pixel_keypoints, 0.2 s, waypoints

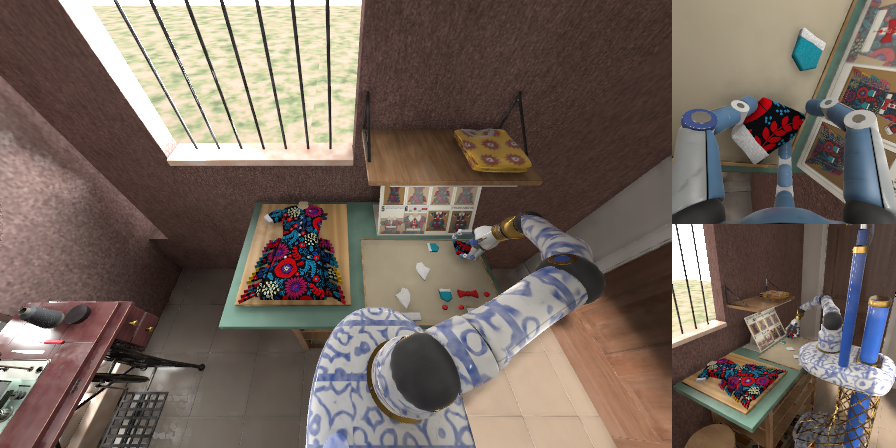R 516 89 918, -36 37 85, 13 -89 44, 64, tips 0 -42 147, 31 18 146, -35 22 146. Base. Head 0 52. Camera 829, 0 -62 -78

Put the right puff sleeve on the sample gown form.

R652518481625544487624521480t500503499i500500500m503495499 B500500500 E501500
